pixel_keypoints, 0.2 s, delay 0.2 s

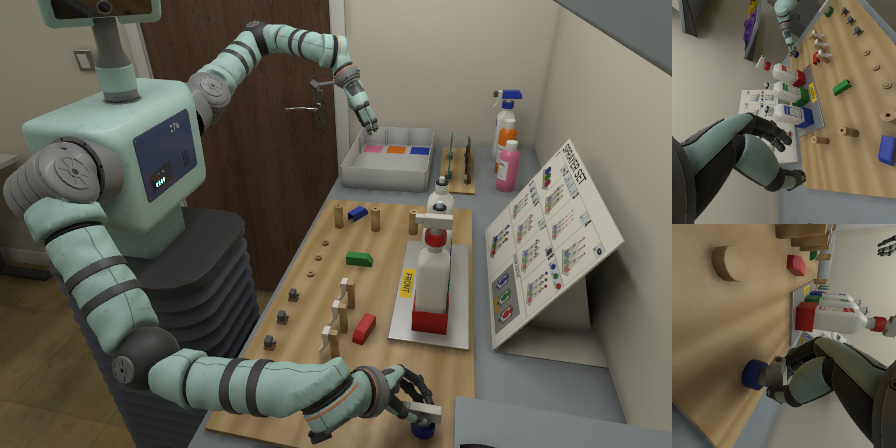R 132 281 666, 73 66 20, 24 -52 82, 14, tips 13 26 105, 20 52 105, 5 52 105. L 80 -247 1116, 37 72 59, -36 -47 81, 36, tips 12 -15 104, 20 -63 105, 6 -63 105. Base. Camera 647, -5 -85 -52

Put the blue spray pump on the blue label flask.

R530706498586785507587768489t501517495i499495498m499492497 L514289500525347502536359497t500500500i500501500
